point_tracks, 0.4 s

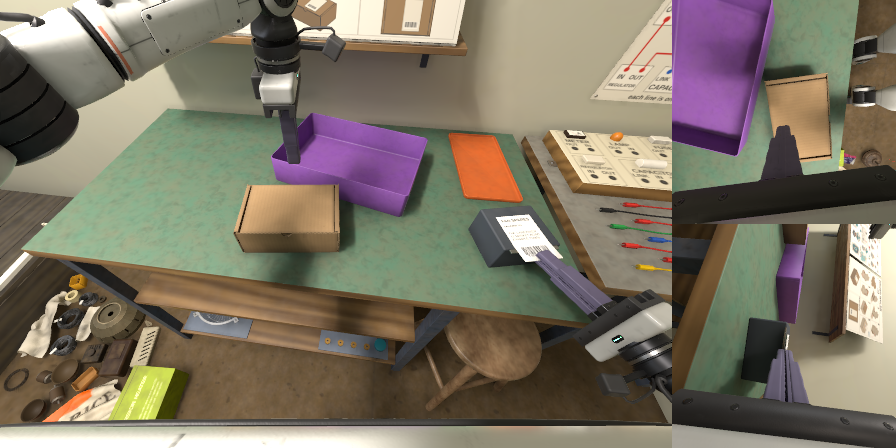R 399 67 503, -30 -66 69, -1 -72 -70, 1. L -85 -136 529, 0 62 78, 2 78 -62, 0. Base. Head 0 52. Camera 515, 0 -62 -78
0: (607.4, 314.5, 0.421)
1: (541.0, 261.3, 0.510)
2: (546.8, 254.5, 0.496)
10: (283.7, 95.4, 0.435)
11: (292.5, 158.4, 0.523)
12: (293.2, 152.2, 0.535)
base: (0.000, 0.000, 0.000)
head: (-0.001, 0.902)

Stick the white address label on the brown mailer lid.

0: (611.4, 289.4, 0.395)
1: (540.0, 239.0, 0.487)
2: (547.2, 229.7, 0.470)
10: (283.8, 95.4, 0.435)
11: (292.5, 158.4, 0.523)
12: (293.3, 152.2, 0.535)
